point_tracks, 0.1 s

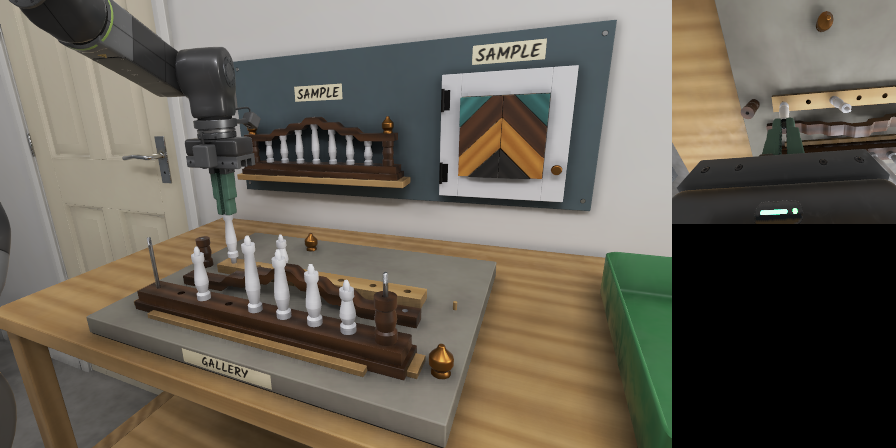R -193 -29 722, 5 95 29, 90 9 -44, 6. Camera 327, -5 -95 -30
0: (216.6, 137.4, 0.687)
1: (220.0, 205.8, 0.728)
2: (231.6, 206.9, 0.716)

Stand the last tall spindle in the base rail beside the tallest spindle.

0: (214.1, 128.1, 0.659)
1: (219.1, 199.8, 0.699)
2: (228.4, 200.6, 0.690)
